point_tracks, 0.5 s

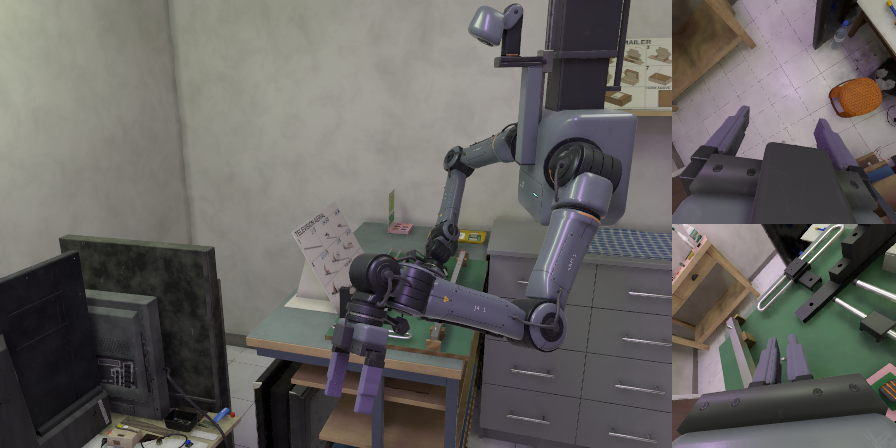R 250 246 1654, -40 74 -55, -66 19 73, 14. L 20 286 896, -22 97 -14, -46 2 89, 94. Base. Camera 769, -2 -96 -28
0: (428.8, 272.5, 1.720)
1: (421.2, 303.0, 1.642)
2: (412.7, 303.9, 1.667)
10: (362.7, 323.9, 0.913)
11: (331.6, 387.4, 0.947)
12: (364.6, 405.3, 0.845)
base: (0.000, 0.000, 0.000)

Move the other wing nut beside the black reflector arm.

0: (442.0, 264.7, 1.677)
1: (427.8, 300.6, 1.648)
2: (424.2, 299.4, 1.681)
10: (362.7, 323.9, 0.913)
11: (331.7, 387.3, 0.947)
12: (364.7, 405.2, 0.845)
